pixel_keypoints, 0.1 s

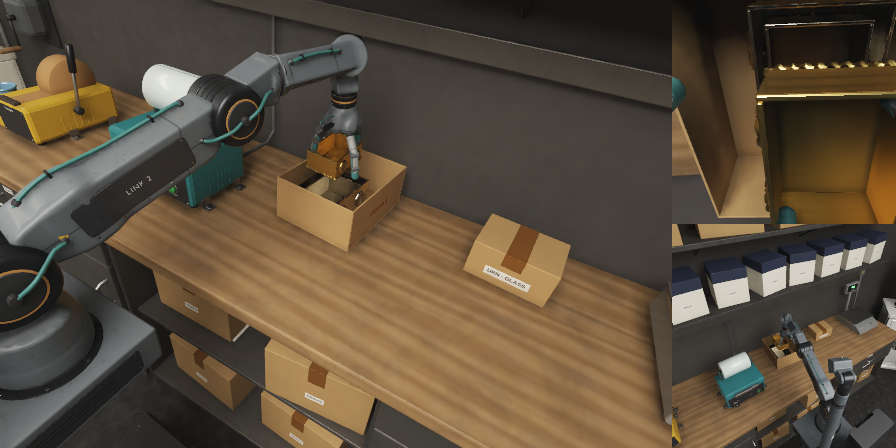R 15 -171 1005, -2 73 68, -40 -63 67, 134, tips 0 -77 147, 64 38 148, -63 38 148. Camera 1557, 10 -78 -61

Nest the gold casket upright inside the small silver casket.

R506339504518428501492379506t500499500i541507476m455509472
